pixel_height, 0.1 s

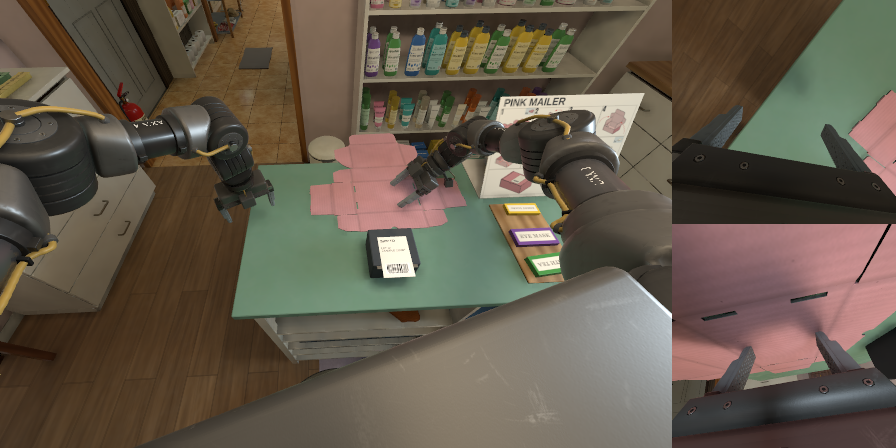R 203 640 585, -64 76 -8, 12 0 -99, 85. L -232 558 451, -9 98 15, 87 0 49, 110. Base. Camera 658, 0 81 58, 100 0 0

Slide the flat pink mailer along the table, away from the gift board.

R397193016500500499501 L250208100 B500500500
